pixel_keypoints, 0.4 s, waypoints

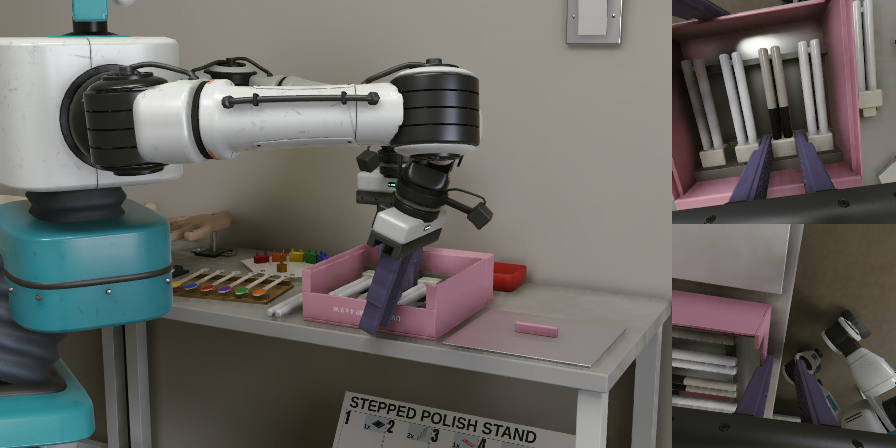R 55 130 1350, -29 89 35, -49 17 -85, 30. L 100 86 1534, 1 98 19, -87 -9 49, 32. Base. Camera 416, -1 -98 -19

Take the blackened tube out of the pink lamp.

R566524500547634500531648500 L558470489552584485563586495 B500500500
